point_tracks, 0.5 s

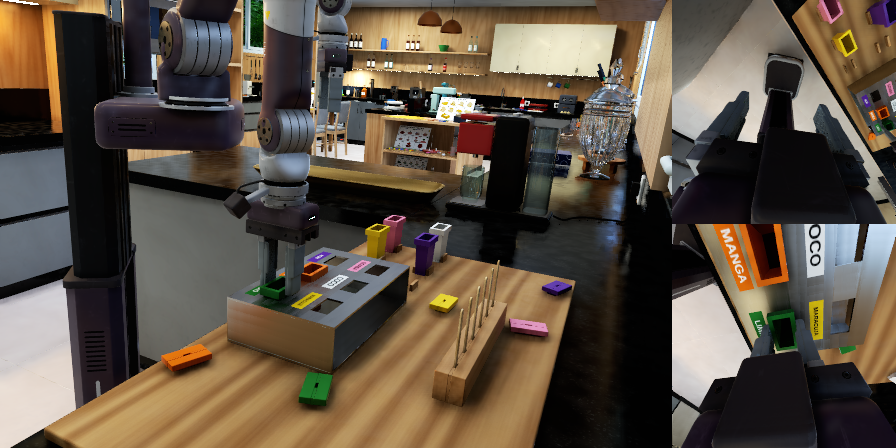R -83 86 796, -6 96 27, 88 18 -43, 33. L -15 -272 1230, -6 96 27, 21 27 -94, 94. Base. Camera 404, 6 -96 -27
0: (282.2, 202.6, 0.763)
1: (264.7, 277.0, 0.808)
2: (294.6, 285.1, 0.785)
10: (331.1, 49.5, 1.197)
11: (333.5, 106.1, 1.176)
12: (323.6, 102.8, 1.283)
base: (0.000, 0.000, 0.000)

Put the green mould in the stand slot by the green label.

0: (282.1, 205.6, 0.766)
1: (267.8, 280.6, 0.807)
2: (291.4, 286.9, 0.789)
10: (330.9, 49.7, 1.198)
11: (333.1, 106.2, 1.177)
12: (323.2, 102.9, 1.284)
